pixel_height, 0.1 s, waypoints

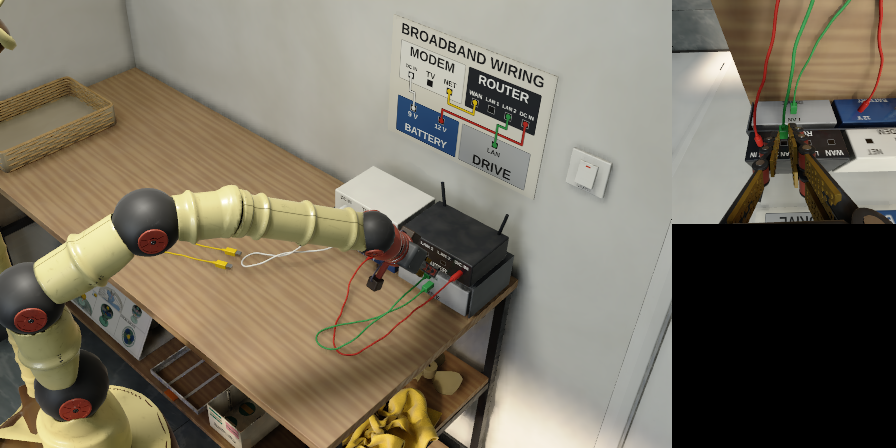R 199 1137 1272, 46 74 49, -74 1 68, 14. Camera 1277, 0 62 78, 100 0 0

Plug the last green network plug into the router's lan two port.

R430263143500498500486
